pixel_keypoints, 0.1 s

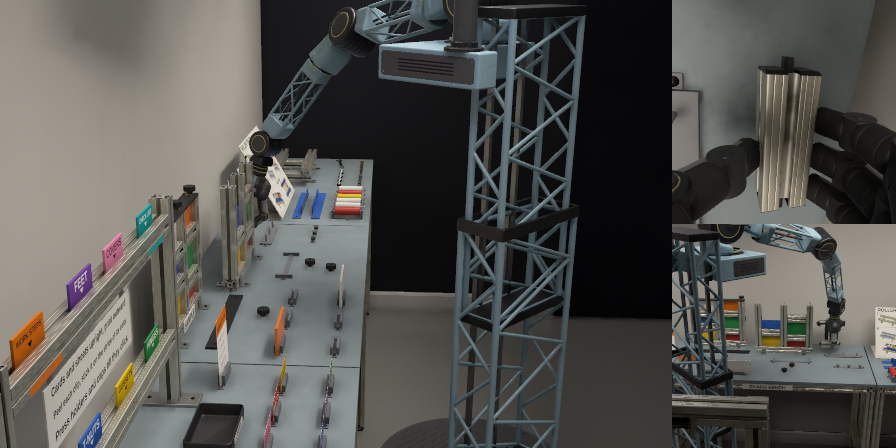R -307 -1 2751, -31 91 27, -95 -29 -10, 32, tips 0 -28 175, 30 28 177, 0 27 178, -30 27 178. Base. Camera 1621, 1 -96 -28

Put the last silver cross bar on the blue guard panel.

R420425495415478495404473495t500530488i500484495m500484495r500483494 B500500500
